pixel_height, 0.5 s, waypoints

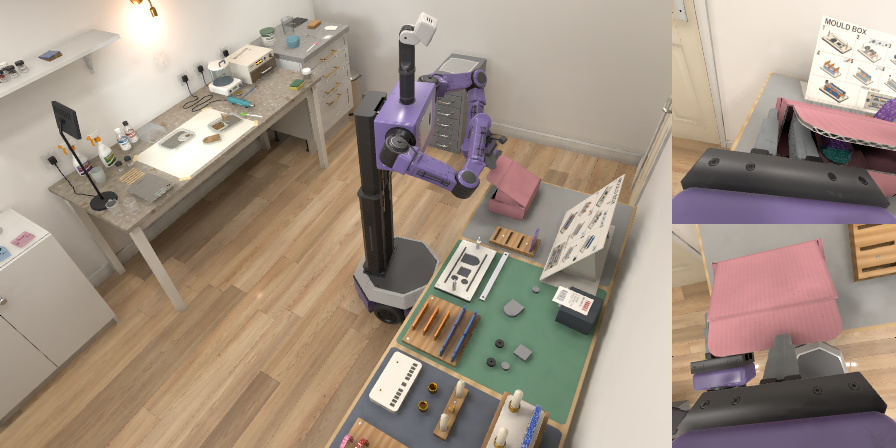R 543 1290 1604, 31 93 -20, -55 0 -84, 0. L 660 1359 1669, 83 17 -53, -54 -3 -84, 20. Base. Camera 1461, -8 70 71, 99 11 0

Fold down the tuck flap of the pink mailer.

R492165170500500500501 L512155125508508514504 B500500500
